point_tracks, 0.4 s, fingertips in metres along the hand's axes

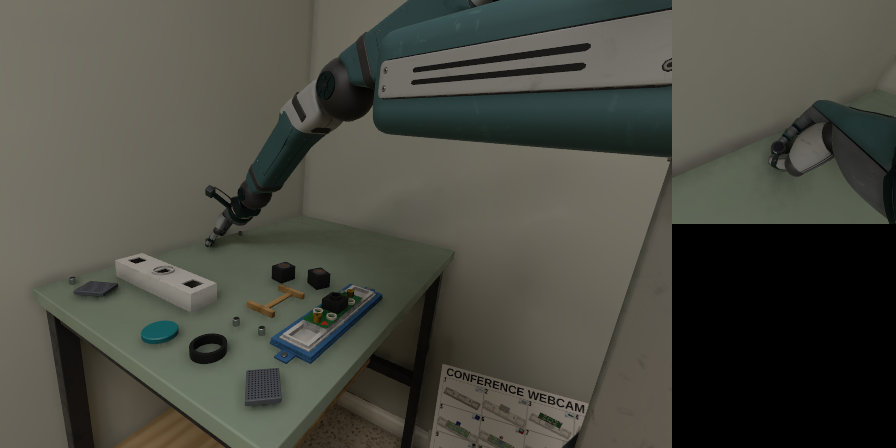R -345 45 935, -63 76 15, -10 -27 96, 7, tips 15 31 124, 15 62 125, 7 44 68. Base. Camera 1133, 8 -96 -26
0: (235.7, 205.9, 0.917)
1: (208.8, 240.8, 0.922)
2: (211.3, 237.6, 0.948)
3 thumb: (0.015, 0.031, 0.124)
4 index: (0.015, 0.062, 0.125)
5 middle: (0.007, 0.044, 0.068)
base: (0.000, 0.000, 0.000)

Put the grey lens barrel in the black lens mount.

0: (236.1, 198.4, 0.912)
1: (209.3, 233.2, 0.920)
2: (211.1, 231.0, 0.939)
3 thumb: (0.016, 0.043, 0.120)
4 index: (0.017, 0.049, 0.121)
5 middle: (0.007, 0.044, 0.064)
